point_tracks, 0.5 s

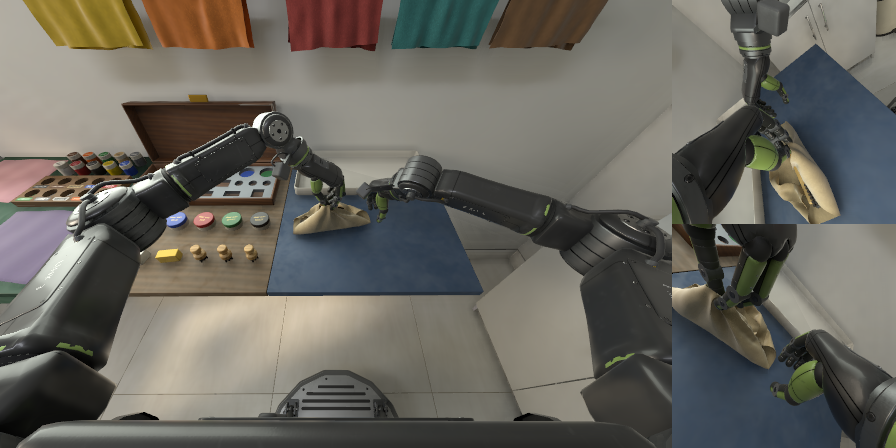R 113 -34 631, -1 65 76, -26 -73 63, 34, tips 15 23 125, 21 72 125, 4 72 125, -12 72 121, -28 74 109. L -21 -52 587, -1 66 75, -100 6 -6, 0, tips 15 -45 122, 21 -57 125, 4 -54 124, -13 -51 122, -27 -53 109. Base. Head 0 49. Camera 1328, 0 -66 -75
0: (382.2, 176.7, 0.540)
1: (378.8, 218.0, 0.614)
2: (371.6, 204.6, 0.648)
3: (0.015, 0.023, 0.125)
4: (0.021, 0.072, 0.125)
5: (0.004, 0.072, 0.125)
6: (-0.012, 0.072, 0.121)
7: (-0.028, 0.074, 0.109)
10: (326.1, 164.0, 0.496)
11: (323.3, 203.4, 0.586)
12: (330.9, 203.0, 0.588)
13: (0.015, -0.045, 0.122)
14: (0.021, -0.057, 0.125)
15: (0.004, -0.054, 0.124)
16: (-0.013, -0.051, 0.122)
17: (-0.027, -0.053, 0.109)
base: (0.000, 0.000, 0.000)
head: (0.002, 0.850)

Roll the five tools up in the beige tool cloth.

0: (382.2, 176.7, 0.540)
1: (378.8, 218.0, 0.614)
2: (371.6, 204.5, 0.648)
3: (0.015, 0.022, 0.125)
4: (0.022, 0.072, 0.125)
10: (327.3, 172.9, 0.484)
11: (324.3, 211.7, 0.574)
12: (332.1, 211.3, 0.576)
13: (0.017, -0.054, 0.119)
14: (0.021, -0.047, 0.122)
15: (0.004, -0.053, 0.123)
16: (-0.013, -0.052, 0.122)
